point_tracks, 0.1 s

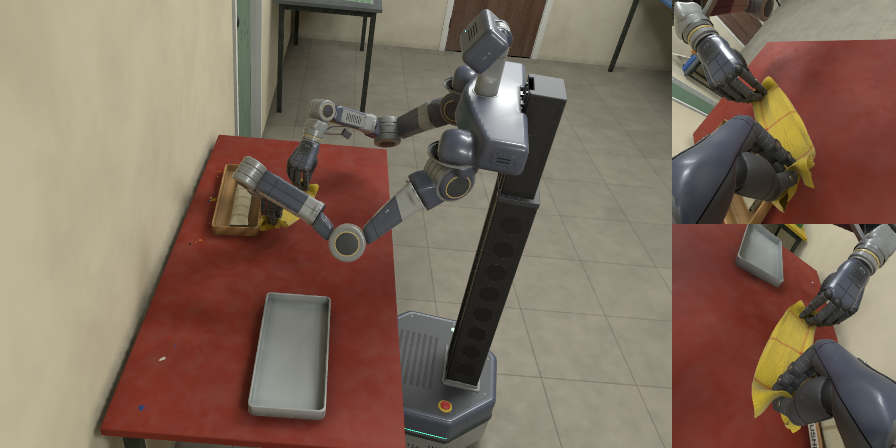R -94 -117 1850, -8 80 59, -41 52 -75, 1, tips 11 35 125, 20 50 125, 4 52 127, -13 48 122, -28 49 109. L -173 -17 1706, -8 80 60, -41 52 -75, 1, tips 15 -35 125, 22 -51 126, 3 -52 126, -13 -47 122, -27 -49 109. Base. Camera 1135, 8 -80 -60
0: (306.5, 151.4, 1.778)
1: (306.1, 183.6, 1.858)
2: (302.9, 186.9, 1.842)
3: (0.011, 0.035, 0.125)
4: (0.020, 0.050, 0.125)
5: (0.004, 0.052, 0.127)
6: (-0.013, 0.048, 0.122)
7: (-0.028, 0.049, 0.109)
10: (275.1, 181.9, 1.634)
11: (272.5, 219.1, 1.698)
12: (276.1, 215.2, 1.714)
13: (0.015, -0.035, 0.125)
14: (0.022, -0.051, 0.126)
15: (0.003, -0.052, 0.126)
16: (-0.013, -0.047, 0.122)
17: (-0.027, -0.049, 0.109)
base: (0.000, 0.000, 0.000)

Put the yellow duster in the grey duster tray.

0: (306.6, 151.0, 1.780)
1: (306.1, 183.4, 1.859)
2: (303.2, 186.4, 1.844)
3: (0.019, 0.064, 0.113)
4: (0.019, 0.034, 0.118)
5: (0.005, 0.041, 0.121)
6: (-0.012, 0.048, 0.122)
10: (275.3, 181.2, 1.636)
11: (272.7, 218.4, 1.700)
12: (276.2, 214.8, 1.715)
13: (0.018, -0.065, 0.113)
14: (0.019, -0.034, 0.119)
15: (0.005, -0.043, 0.122)
16: (-0.013, -0.048, 0.122)
base: (-0.001, 0.008, 0.011)
